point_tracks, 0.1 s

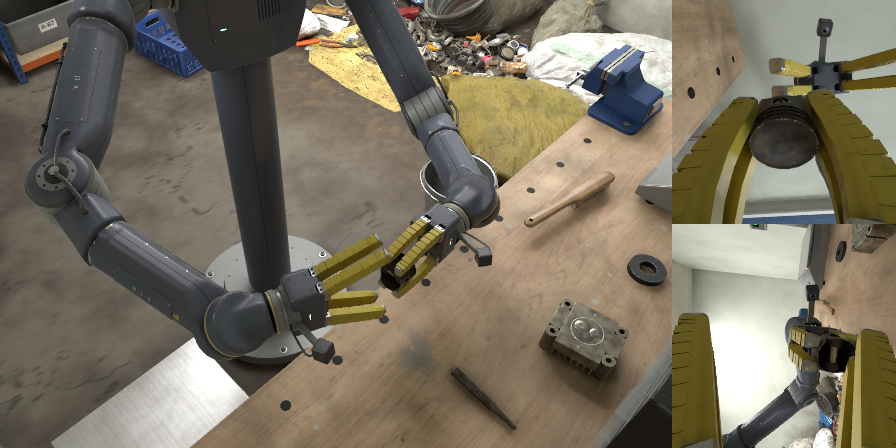R 72 79 900, 93 -28 24, 0 66 75, 110. L 91 87 982, -69 55 -48, 0 -66 -75, 39. Camera 1824, 0 -66 -75
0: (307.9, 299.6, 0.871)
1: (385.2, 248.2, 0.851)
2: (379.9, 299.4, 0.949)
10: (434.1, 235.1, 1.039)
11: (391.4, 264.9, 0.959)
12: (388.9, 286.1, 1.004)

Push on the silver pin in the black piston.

0: (318.3, 290.6, 0.881)
1: (394.9, 239.6, 0.862)
2: (388.8, 291.1, 0.960)
10: (434.1, 235.0, 1.039)
11: (391.2, 266.6, 0.963)
12: (389.1, 284.4, 1.000)
